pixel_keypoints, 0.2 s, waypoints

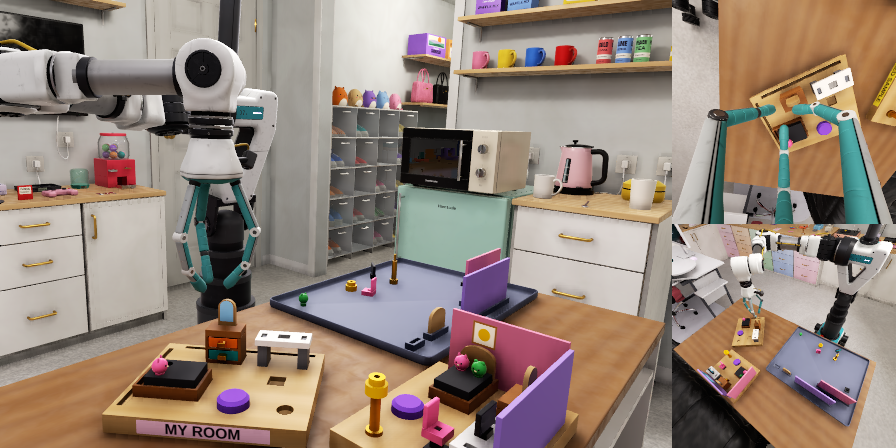R -178 81 737, -3 98 19, 51 18 -84, 30, tips 0 -22 200, 18 11 199, -19 11 200. Base. Camera 374, 3 -98 -20

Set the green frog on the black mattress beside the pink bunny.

R392454547384567538400577554t500500500i500500500m500500500 B500500500
